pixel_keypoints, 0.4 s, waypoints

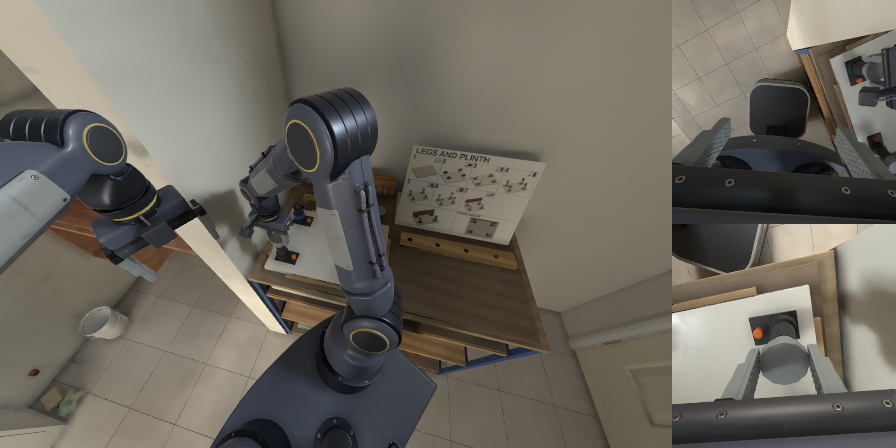R -185 47 711, -1 61 79, -94 -27 20, 48. L -284 52 416, 0 62 79, 69 -57 45, 110. Base. Head -46 52. Camera 727, 0 -61 -79

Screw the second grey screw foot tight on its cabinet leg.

R433484501446536478438507522 L302476500379510500310576500 B500500500 E500500
